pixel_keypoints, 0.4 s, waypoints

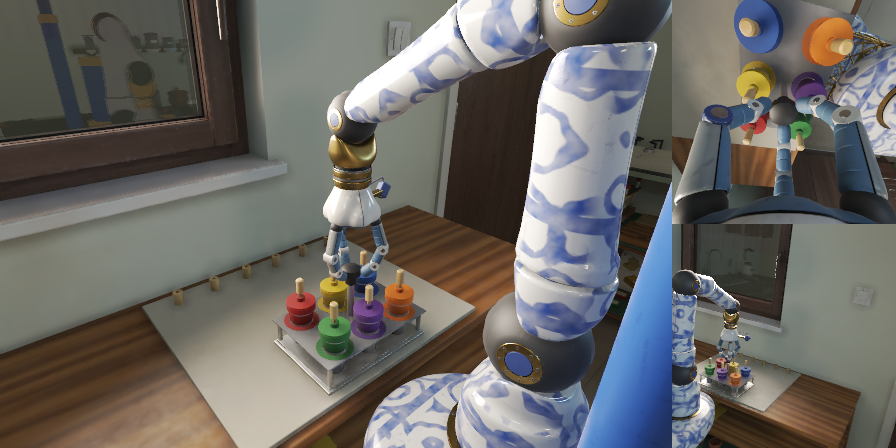R 25 74 699, 0 91 41, 36 38 -85, 32, tips 0 -24 146, 21 12 146, -20 12 146. Base. Camera 522, 0 -91 -42

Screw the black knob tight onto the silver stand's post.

R515464499509556487519569512t500516493i481489491m518491491 B500500500
